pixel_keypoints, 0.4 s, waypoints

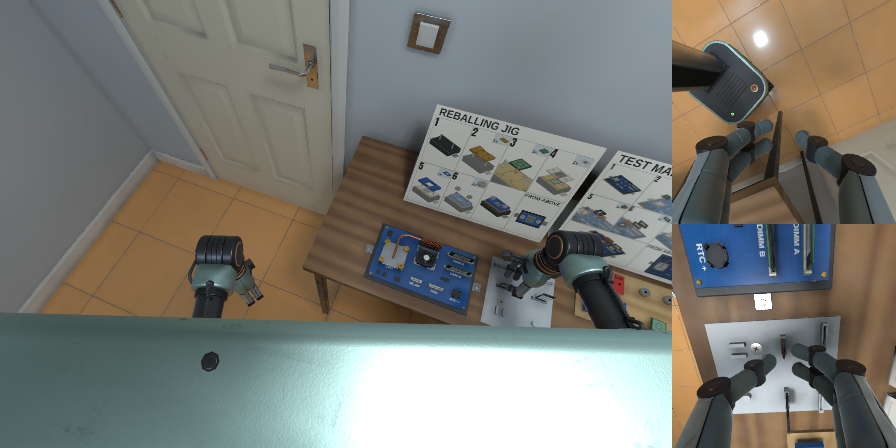R 464 150 823, 0 43 90, 37 -84 40, 16, tips 0 -17 145, 12 16 147, -12 16 146. L -224 164 798, -3 46 89, -62 -70 35, 24, tips 0 21 145, 12 -20 147, -12 -20 146. Base. Camera 872, 0 -44 -90

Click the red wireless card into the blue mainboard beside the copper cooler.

R692567537667599530669577534t500500500i500500500m500500500 L400572500408587499415602502t500500500i500500500m500500500 B500500500
